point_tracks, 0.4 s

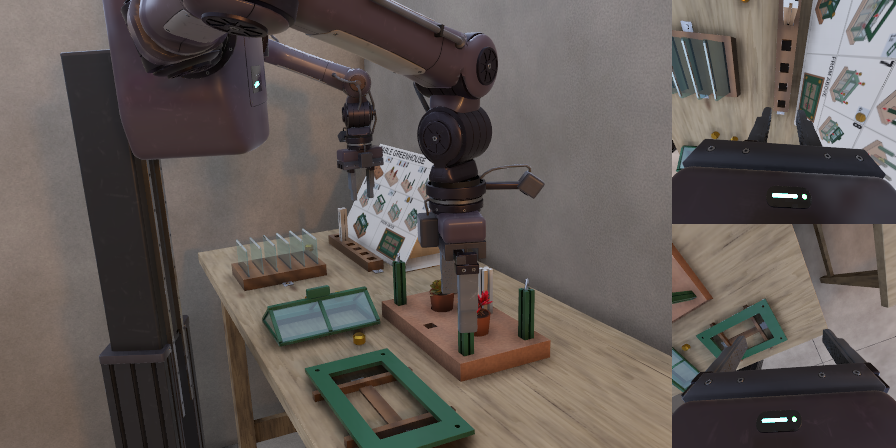R 151 96 776, 7 96 27, 0 27 -96, 110. L 68 -77 1629, 7 96 26, 93 -15 33, 36. Base. Camera 1391, -7 -96 -27
0: (455.0, 206.6, 0.744)
1: (447.8, 281.5, 0.839)
2: (467.5, 322.5, 0.714)
10: (358.5, 147.5, 1.598)
11: (370.9, 191.9, 1.638)
12: (351.3, 194.9, 1.620)
base: (0.000, 0.000, 0.000)

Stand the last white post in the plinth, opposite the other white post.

0: (454.9, 206.9, 0.745)
1: (447.8, 281.7, 0.839)
2: (467.5, 322.7, 0.714)
10: (341.4, 150.7, 1.704)
11: (353.4, 192.3, 1.745)
12: (334.8, 195.1, 1.727)
